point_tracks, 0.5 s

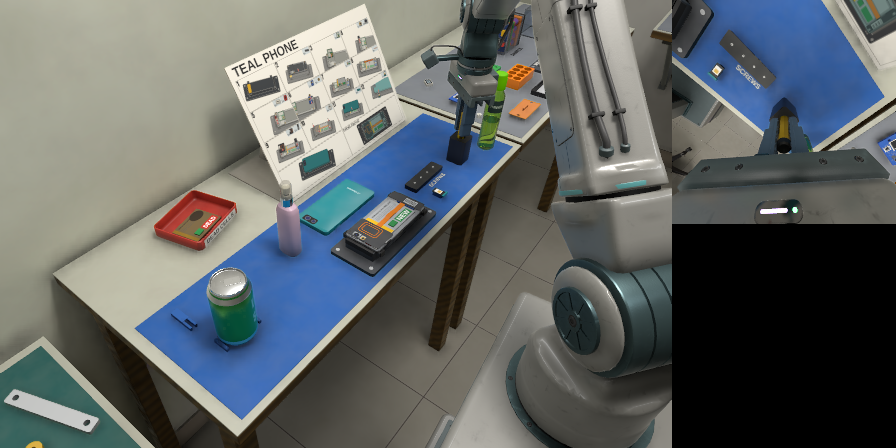R 250 -191 1029, -1 75 66, -21 -65 73, 14. Base. Camera 1359, 0 -75 -67
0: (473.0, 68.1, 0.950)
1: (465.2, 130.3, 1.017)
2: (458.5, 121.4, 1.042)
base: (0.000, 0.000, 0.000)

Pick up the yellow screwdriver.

0: (475.9, 52.3, 0.930)
1: (466.3, 114.9, 1.002)
2: (462.3, 109.8, 1.017)
